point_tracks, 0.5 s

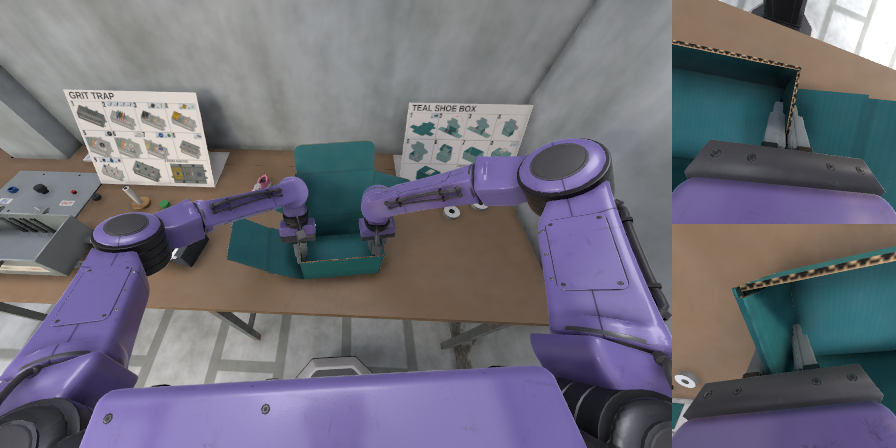R 126 62 776, 12 54 83, -99 14 5, 25. L -101 101 743, 5 86 50, -99 9 -5, 6. Base. Head -3 56. Camera 1537, 0 -56 -83
0: (376.0, 222.2, 0.676)
1: (382.4, 241.9, 0.775)
2: (368.0, 243.8, 0.777)
10: (296.1, 222.2, 0.682)
11: (296.9, 257.1, 0.742)
12: (305.6, 256.3, 0.743)
base: (0.000, 0.000, 0.000)
head: (-0.049, 0.981)

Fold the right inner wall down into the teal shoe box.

0: (378.5, 221.6, 0.677)
1: (381.9, 241.9, 0.777)
2: (371.3, 243.2, 0.778)
10: (296.5, 223.2, 0.688)
11: (298.0, 258.4, 0.745)
12: (304.7, 257.8, 0.746)
